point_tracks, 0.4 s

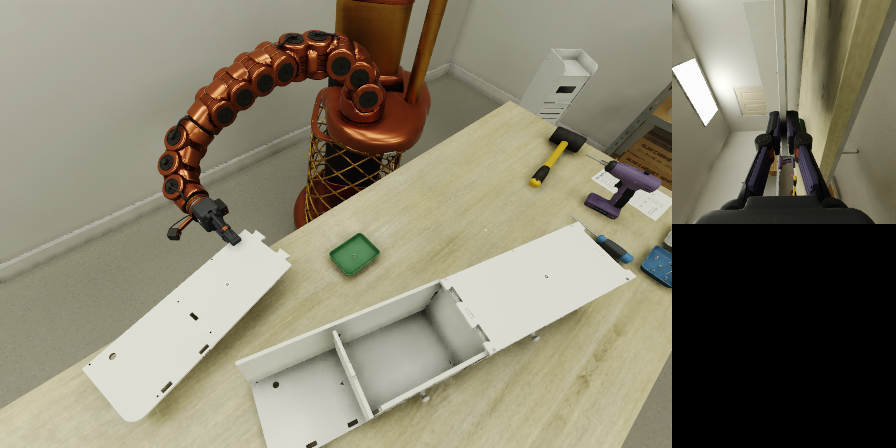R -245 41 770, 72 58 -37, -6 58 81, 7. Camera 1475, 6 -58 -81
0: (205.1, 211.6, 0.815)
1: (232.4, 237.0, 0.760)
2: (234.7, 243.0, 0.781)

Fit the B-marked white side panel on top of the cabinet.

0: (203.4, 207.1, 0.798)
1: (231.4, 233.3, 0.745)
2: (233.1, 238.0, 0.762)
